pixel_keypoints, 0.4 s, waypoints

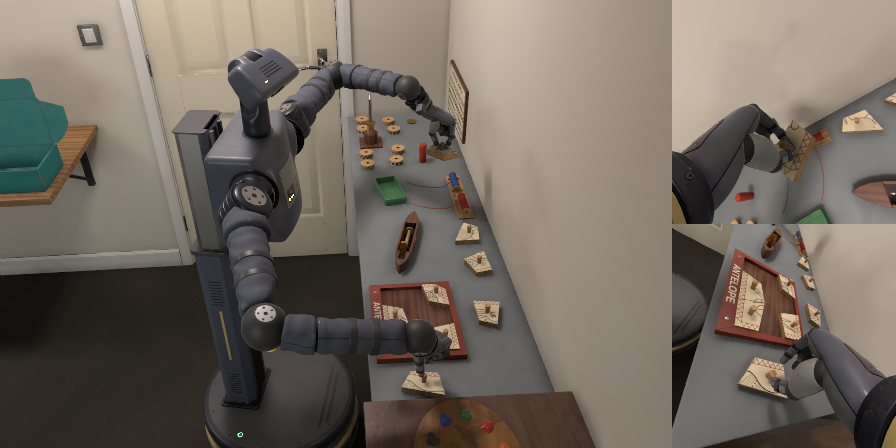R 206 330 1470, 5 82 57, 41 -54 74, 14, tips 15 27 125, 15 67 126, 7 43 74, -10 41 66, -21 39 60. L 331 -245 1962, 7 82 57, -99 11 -3, 0, tips 16 -36 124, 17 -57 125, 7 -45 63, -10 -43 56, -22 -42 51. Base. Camera 1976, -5 -82 -57

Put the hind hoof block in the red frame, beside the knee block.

R588653500584716500589701500t500500500i500500500m500500499r500500500l500500500 L599360439596415442601415441t502491497i501510497m500500500r500500500l500500500 B500500500
